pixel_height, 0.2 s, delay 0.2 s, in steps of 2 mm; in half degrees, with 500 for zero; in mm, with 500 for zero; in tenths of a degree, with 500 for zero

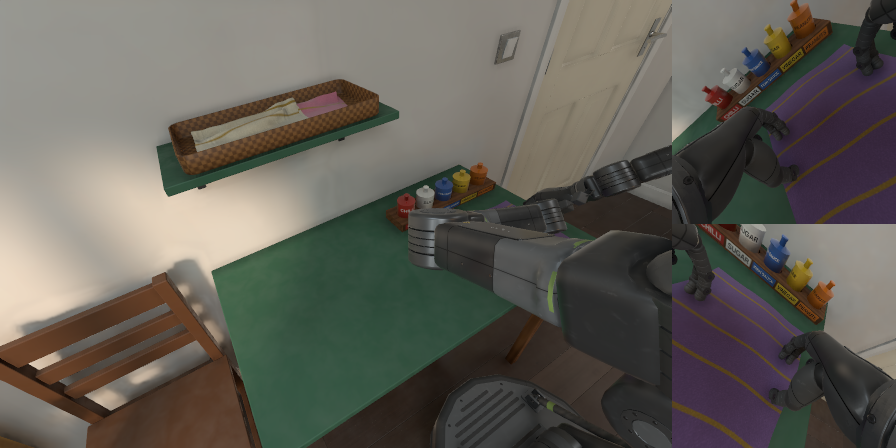R 547 651 684, -5 100 -3, -53 0 85, 49, tips 14 15 124, 24 79 125, 6 78 125, -10 40 66, -21 39 59. L 379 651 595, 5 100 2, 40 0 -92, 49, tips 15 -15 124, 24 -79 126, 6 -78 125, -10 -40 66, -21 -39 60. Base. Camera 1416, -7 66 75, 100 10 0

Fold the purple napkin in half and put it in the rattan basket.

R538222381499500500488t501510499i499494500m500496499r500501497l500500498 L492247380499500500487t501489499i499506500m500504499r500499498l500500498 B500500500
